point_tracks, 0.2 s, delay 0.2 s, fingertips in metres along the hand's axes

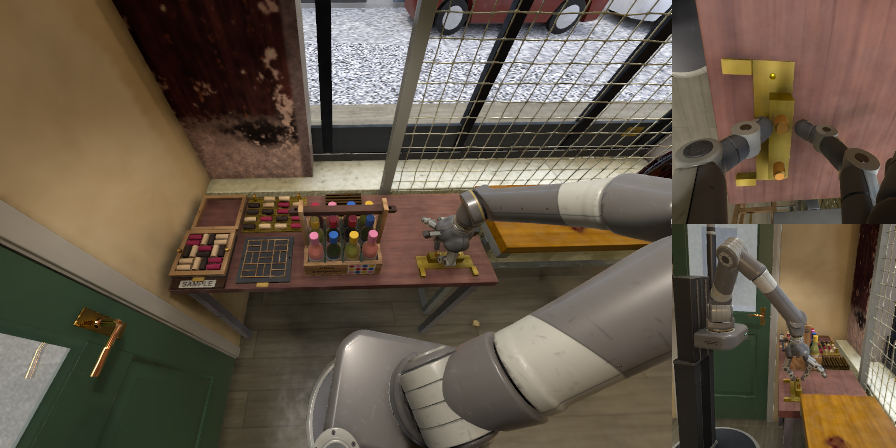R 360 96 855, 0 52 86, -3 -86 52, 23, tips 0 -25 176, 30 125 157, 0 22 178, -30 124 157. Base. Camera 1663, 0 -60 -80
0: (452.7, 234.0, 0.753)
1: (440.1, 256.3, 0.844)
2: (437.0, 245.0, 0.867)
3 thumb: (0.000, -0.025, 0.176)
4 index: (0.030, 0.125, 0.157)
5 middle: (0.000, 0.022, 0.178)
6 ring: (-0.030, 0.124, 0.157)
base: (0.000, 0.000, 0.000)

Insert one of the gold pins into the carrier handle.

0: (452.4, 234.5, 0.754)
1: (439.4, 255.0, 0.849)
2: (437.2, 247.0, 0.865)
3 thumb: (0.000, -0.019, 0.175)
5 middle: (0.000, 0.014, 0.178)
6 ring: (-0.030, 0.124, 0.158)
